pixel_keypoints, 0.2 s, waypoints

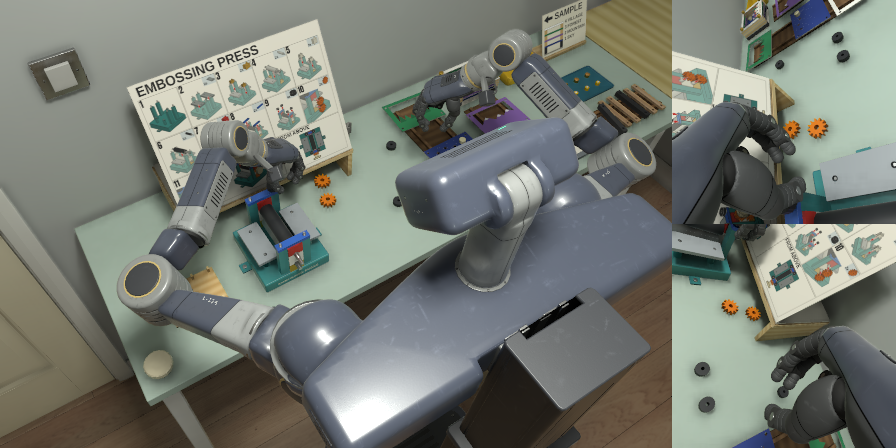R 217 -217 1298, 0 59 81, -97 -19 13, 22, tips 15 28 124, 24 65 125, 6 66 125, -10 40 66, -22 40 59. L -109 -88 1275, 0 59 81, -69 58 -42, 24, tips 19 -30 124, 24 -69 125, 6 -69 125, -10 -40 66, -21 -40 59. Base. Camera 1124, 0 -59 -81

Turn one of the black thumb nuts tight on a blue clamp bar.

R604287500608353500586348501t499499500i500500500m500500500r500500500l500500500 L435380501432447500449428502t498506501i500500500m500500500r500500500l500500500 B500500500
